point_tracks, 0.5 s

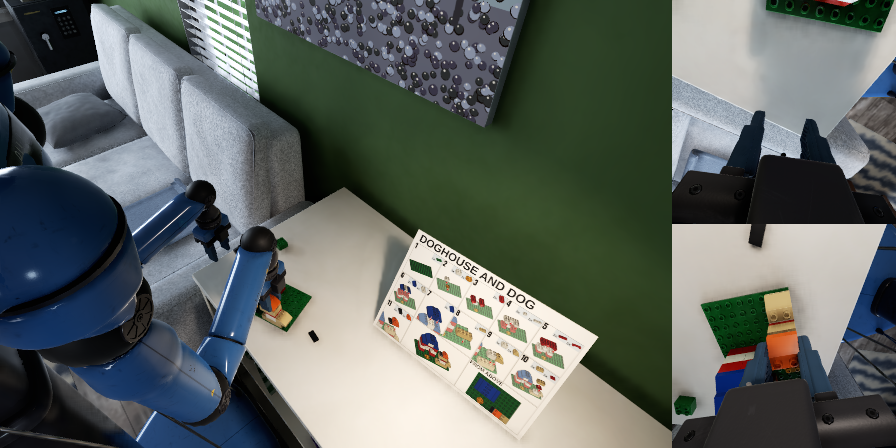R -168 198 1037, 1 70 71, -49 62 -61, 30. L -344 80 1184, 0 69 72, -51 62 -60, 41. Base. Camera 978, 0 -70 -72
0: (263.9, 271.0, 0.952)
1: (275.7, 292.4, 1.053)
2: (264.2, 306.9, 1.022)
10: (209.0, 221.8, 1.098)
11: (211.0, 257.1, 1.166)
12: (225.1, 243.5, 1.202)
base: (0.000, 0.000, 0.000)

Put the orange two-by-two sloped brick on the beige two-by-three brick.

0: (264.4, 273.9, 0.959)
1: (272.7, 299.1, 1.051)
2: (268.2, 304.9, 1.039)
